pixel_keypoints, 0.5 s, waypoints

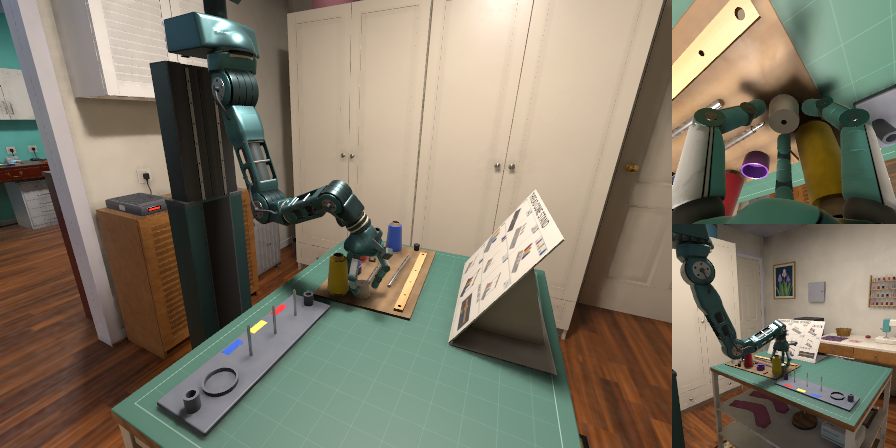R 68 155 822, -1 95 33, -100 0 -3, 50, tips 0 -33 153, 29 17 153, -29 17 152. Base. Camera 452, 0 -95 -32

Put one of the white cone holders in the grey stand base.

R527526503535589502514590503t500510500i490495500m509495500 B500500500
